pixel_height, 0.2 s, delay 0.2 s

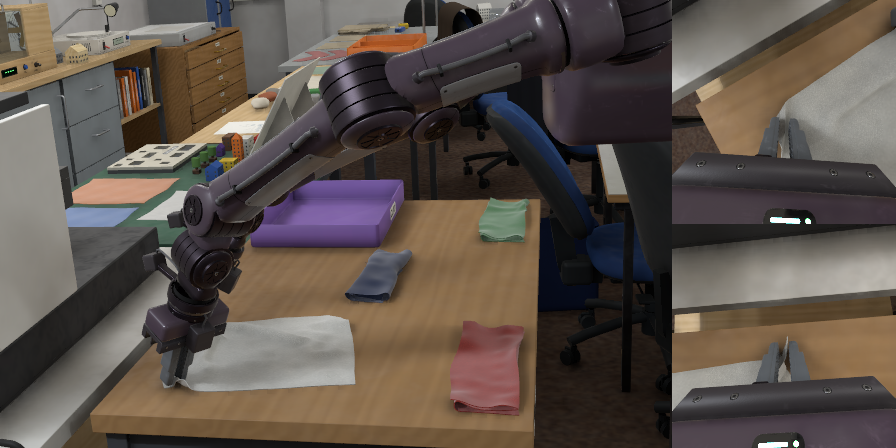R -282 600 1509, -47 87 10, 20 0 98, 12. L -275 600 1297, -33 91 24, 72 7 69, 12. Base. Camera 618, -2 29 96, 100 7 0

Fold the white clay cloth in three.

R191314017500500500500 L167375018500499502500 B500500500
